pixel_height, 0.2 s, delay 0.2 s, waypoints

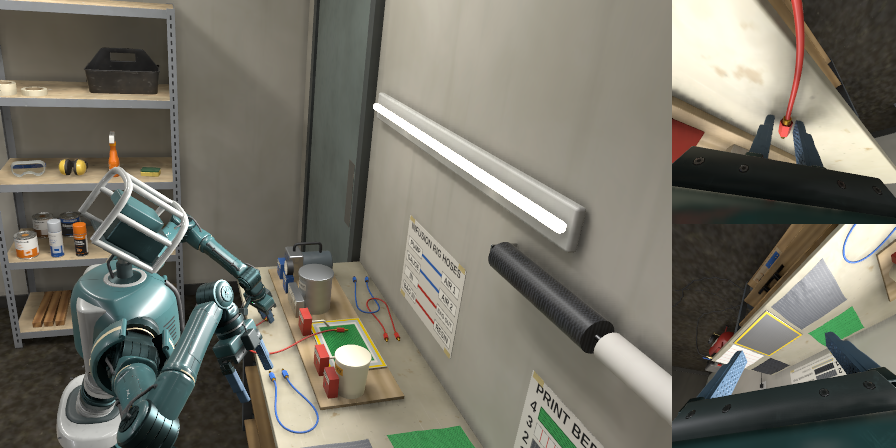R -115 810 1026, 45 88 -15, 31 0 95, 110. L -162 1121 1769, 28 91 32, -75 -1 66, 27. Base. Camera 1137, 3 39 92, 100 -7 0

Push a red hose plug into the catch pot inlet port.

R255379326500500500500 L267317013500500500473 B500500500
